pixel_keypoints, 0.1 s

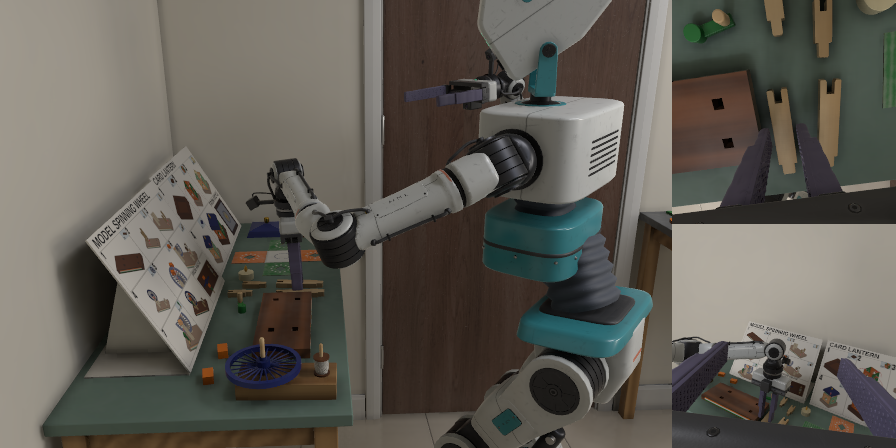R 212 -300 1446, -89 22 -39, -44 -25 86, 128. L -90 134 1407, 7 95 31, -3 -31 95, 30. Base. Camera 1354, -2 -95 -31

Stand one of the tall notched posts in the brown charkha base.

R627302500 L457520502462585502461598502
